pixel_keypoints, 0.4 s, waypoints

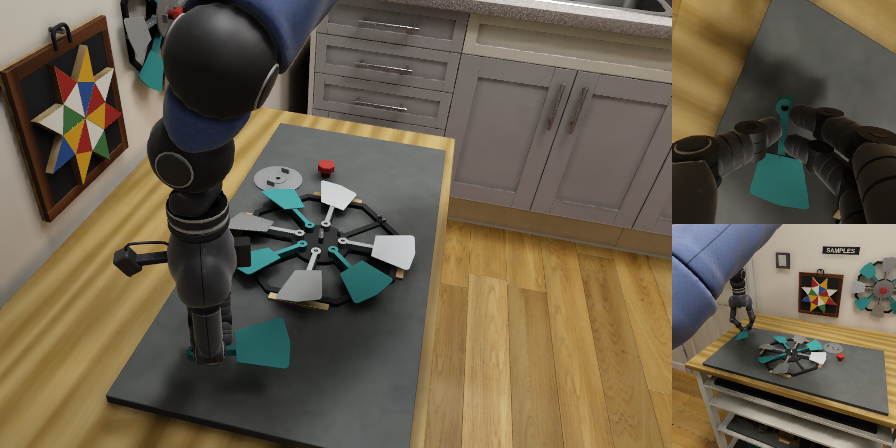R -148 140 676, -7 79 61, -20 -61 77, 3, tips 0 -13 176, 15 14 178, -15 11 178. Base. Camera 609, 7 -79 -61

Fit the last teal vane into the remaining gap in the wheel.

R396519544401638544399621537t500510496i500494498m500490496 B500500500
